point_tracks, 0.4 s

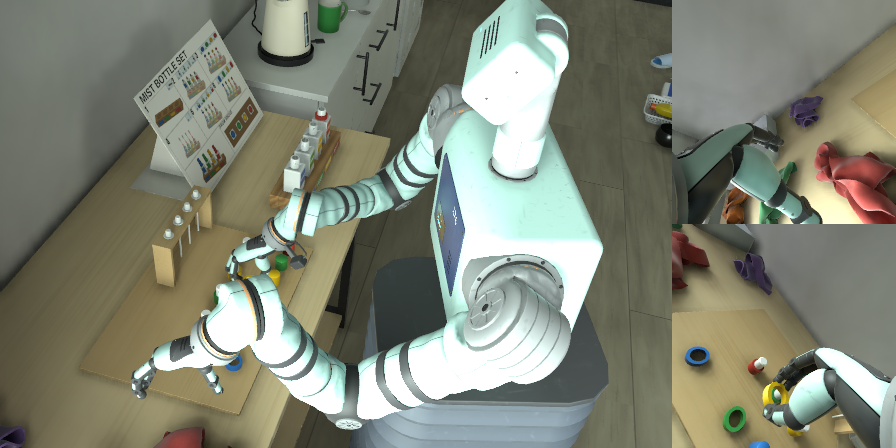R -168 110 1386, -8 75 66, -100 -9 -1, 24, tips 13 20 104, 21 56 106, 5 57 105. L -211 222 973, -7 75 66, 100 4 6, 81, tips 13 10 103, 18 -89 104, 3 -89 105. Base. Camera 1926, 7 -75 -66
0: (247.9, 234.2, 1.307)
1: (259.6, 281.2, 1.386)
2: (236.7, 279.2, 1.385)
3: (0.013, 0.020, 0.104)
4: (0.021, 0.056, 0.106)
5: (0.005, 0.057, 0.105)
10: (172.4, 328.9, 0.894)
11: (216.8, 387.4, 0.976)
12: (141.8, 385.8, 0.970)
13: (0.013, 0.010, 0.103)
14: (0.018, -0.089, 0.104)
15: (0.003, -0.089, 0.105)
base: (0.000, 0.000, 0.000)

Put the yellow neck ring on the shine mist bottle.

0: (266.1, 186.1, 1.382)
1: (272.5, 233.5, 1.460)
2: (258.4, 230.8, 1.463)
3: (0.014, 0.033, 0.101)
4: (0.019, 0.050, 0.104)
5: (0.005, 0.051, 0.103)
10: (172.6, 328.4, 0.894)
11: (216.9, 387.0, 0.976)
12: (141.9, 385.3, 0.970)
